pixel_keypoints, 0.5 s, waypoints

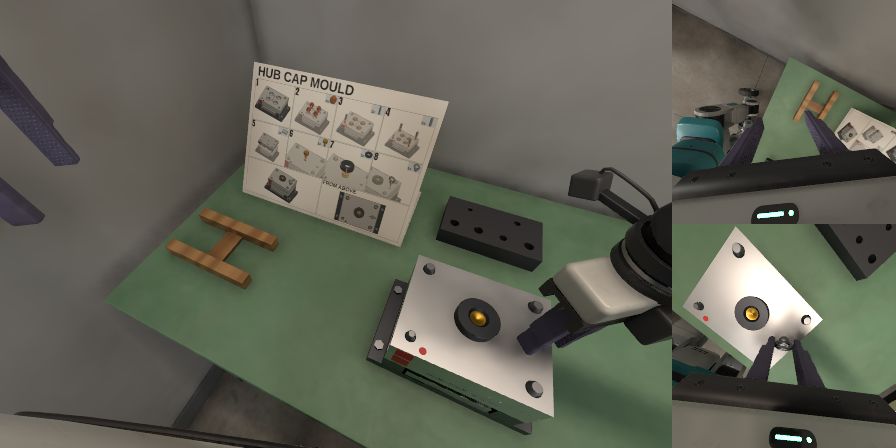R 268 147 371, 0 64 77, 98 -15 12, 33. L -297 -44 293, 0 63 77, -17 -76 63, 77. Base. Head 7 50. Camera 527, 0 -64 -77

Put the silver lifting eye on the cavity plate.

R772607505689649542723688468 L106240501 B500500500 E499500
